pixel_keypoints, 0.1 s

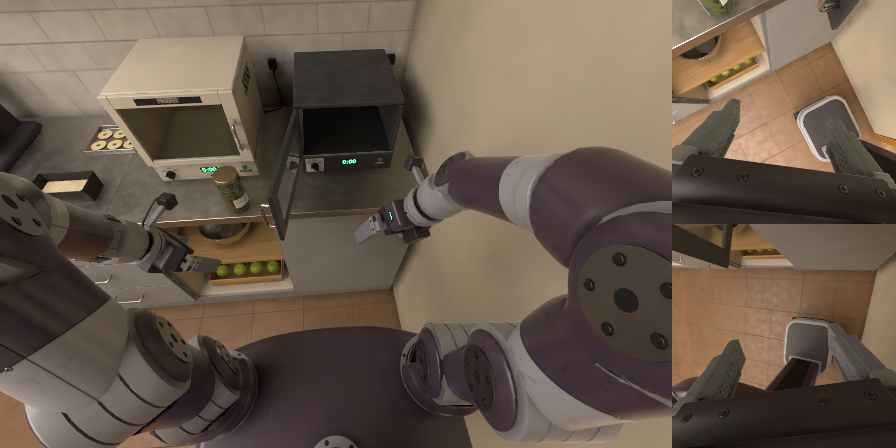R 95 19 575, -37 35 86, 90 -11 43, 94. L -311 66 619, 20 21 96, 84 46 -28, 94. Camera 777, 0 -57 -82

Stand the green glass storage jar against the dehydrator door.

R580478501 L316532501
